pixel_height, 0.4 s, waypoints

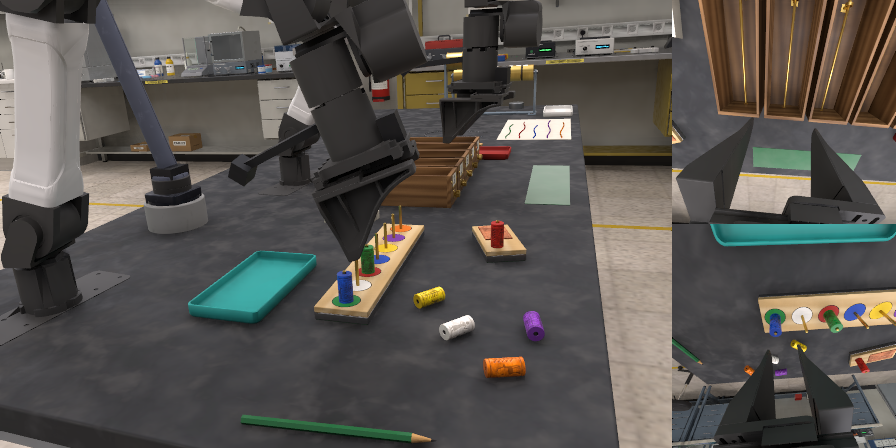R 3 209 567, 33 94 -6, 19 0 98, 34. L 196 179 1023, -2 100 1, 46 0 89, 75. Camera 287, -2 31 95, 100 7 0

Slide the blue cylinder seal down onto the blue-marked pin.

R343253069501501504500 L452132108
